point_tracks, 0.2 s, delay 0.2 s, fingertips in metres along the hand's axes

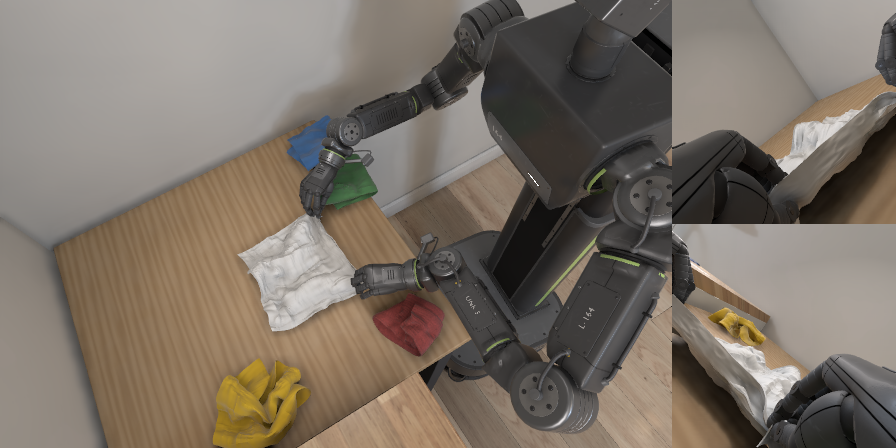R -41 -27 1097, -9 84 53, -58 39 -71, 0, tips 12 41 102, 17 46 105, 2 47 104, -11 42 102, -23 43 92. L 57 124 1002, -42 33 84, 91 11 41, 0, tips 12 -38 102, 18 -49 106, 4 -47 104, -11 -43 102, -23 -45 92. Base. Camera 1802, -9 -48 -87
0: (321.3, 166.1, 1.033)
1: (320.4, 210.2, 1.104)
2: (315.3, 213.4, 1.090)
3 thumb: (0.012, 0.041, 0.102)
4 index: (0.017, 0.046, 0.105)
5 middle: (0.002, 0.047, 0.104)
6 ring: (-0.011, 0.042, 0.102)
7 little: (-0.023, 0.043, 0.092)
10: (389.9, 265.7, 0.900)
11: (365.3, 279.9, 1.006)
12: (357.2, 279.4, 0.998)
13 thumb: (0.012, -0.038, 0.102)
14 index: (0.018, -0.049, 0.106)
15 middle: (0.004, -0.047, 0.104)
16 ring: (-0.011, -0.043, 0.102)
17 little: (-0.023, -0.045, 0.092)
base: (0.000, 0.000, 0.000)

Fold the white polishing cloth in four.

0: (320.7, 165.1, 1.029)
1: (320.5, 209.3, 1.100)
2: (315.3, 212.5, 1.086)
3 thumb: (0.018, 0.067, 0.084)
4 index: (0.017, 0.026, 0.095)
5 middle: (0.004, 0.038, 0.100)
7 little: (-0.023, 0.044, 0.092)
10: (389.6, 264.9, 0.897)
11: (366.0, 279.3, 1.004)
12: (357.8, 278.8, 0.996)
13 thumb: (0.015, -0.051, 0.096)
14 index: (0.017, -0.037, 0.101)
15 middle: (0.004, -0.044, 0.102)
16 ring: (-0.011, -0.044, 0.102)
